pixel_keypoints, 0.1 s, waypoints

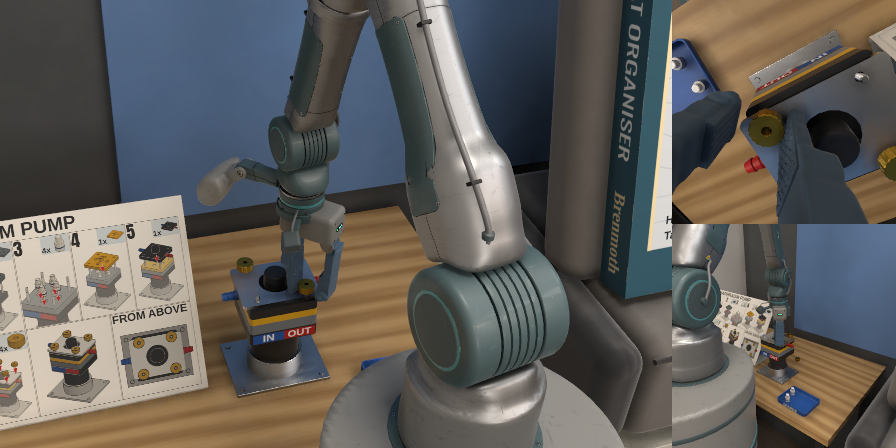R -55 87 1410, -5 81 59, -90 -29 32, 33. Base. Camera 1086, 5 -81 -59

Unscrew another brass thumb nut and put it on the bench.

R463504486477611486445593487 B500500500
